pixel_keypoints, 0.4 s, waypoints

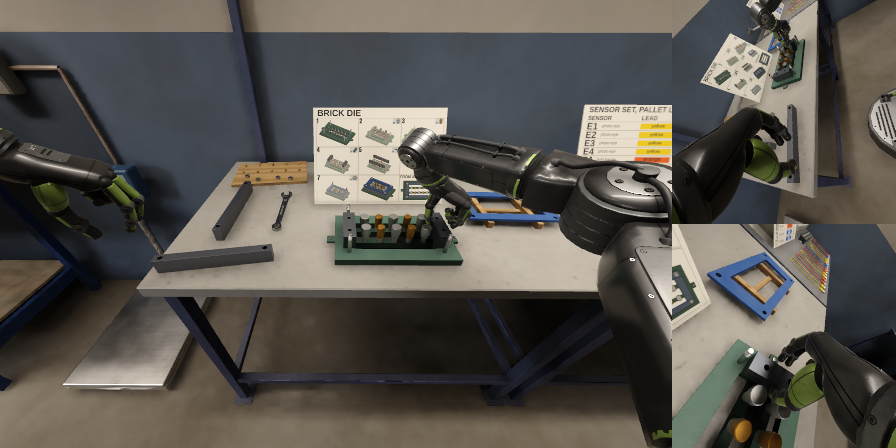R 271 -5 610, 0 79 61, 100 0 0, 43, tips 15 18 124, 23 75 125, 6 76 125, -10 40 66, -22 40 59. L -361 4 383, 0 78 62, -86 32 -39, 29, tips 15 -24 124, 23 -69 126, 7 -69 125, -10 -40 66, -21 -39 60. Base. Camera 442, 0 -78 -62

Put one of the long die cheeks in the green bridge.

R627394429599466437622466437t500500500i500500500m501500500r500500500l500500500 L223396500255511497297494502t500500500r500500500l499500500 B500500500
